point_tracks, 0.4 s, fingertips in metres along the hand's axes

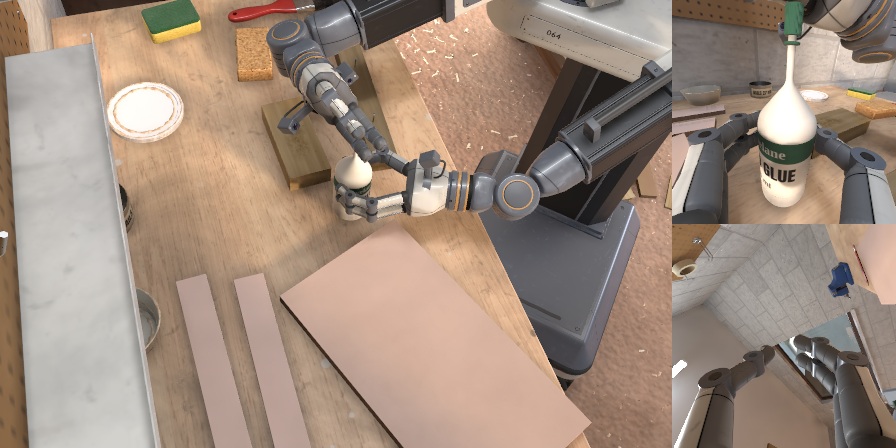R 34 -108 846, 40 63 -67, 49 46 74, 21, tips 0 -19 146, 12 19 147, -12 20 147. L 19 -67 1014, -99 -12 12, 16 -82 55, 42, tips 0 32 145, 12 -27 146, -12 -27 146. Camera 1780, 5 -53 -85
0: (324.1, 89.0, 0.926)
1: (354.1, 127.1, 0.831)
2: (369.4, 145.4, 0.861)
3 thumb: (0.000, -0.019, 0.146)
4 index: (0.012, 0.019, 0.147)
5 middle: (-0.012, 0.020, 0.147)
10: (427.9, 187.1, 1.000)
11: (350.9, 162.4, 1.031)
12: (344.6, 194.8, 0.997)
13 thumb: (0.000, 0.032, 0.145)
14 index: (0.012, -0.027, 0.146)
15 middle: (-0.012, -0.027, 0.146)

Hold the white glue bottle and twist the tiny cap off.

0: (344.7, 80.0, 0.930)
1: (332.1, 124.3, 0.836)
2: (346.7, 147.1, 0.861)
4 index: (0.012, 0.018, 0.147)
5 middle: (-0.012, 0.018, 0.146)
10: (427.8, 187.5, 1.001)
11: (350.1, 166.7, 1.028)
12: (345.3, 191.2, 1.002)
13 thumb: (0.000, 0.000, 0.133)
14 index: (0.012, 0.000, 0.136)
15 middle: (-0.012, -0.003, 0.137)
